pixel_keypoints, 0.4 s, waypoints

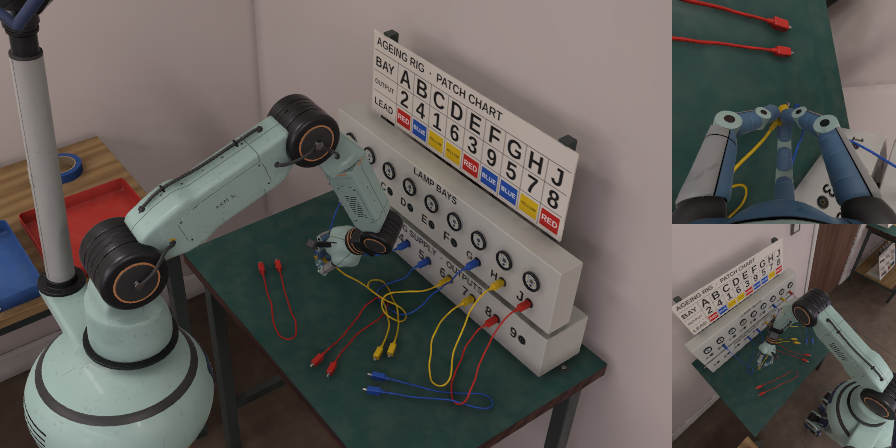R -30 73 1934, -49 23 84, 36 -82 44, 5, tips 0 -14 145, 4 1 144, -11 7 145. Base. Camera 2090, 0 -78 -63

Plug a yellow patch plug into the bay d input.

R508533481487536490492528486t500511494i494496496m512488491
